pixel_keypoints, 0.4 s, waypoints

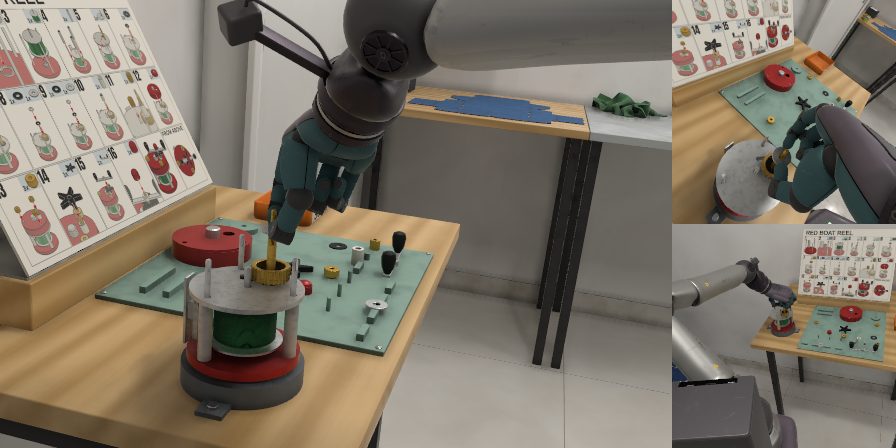R -54 10 677, -35 90 27, -9 -32 94, 10, tips 17 29 107, 18 63 109, 7 44 68, -10 42 61, -21 40 55. Base. Camera 339, 8 -95 -29

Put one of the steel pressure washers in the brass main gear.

R483366511436562514436546507t500503498i500494498m500500500r500500499l500500500 B500500500
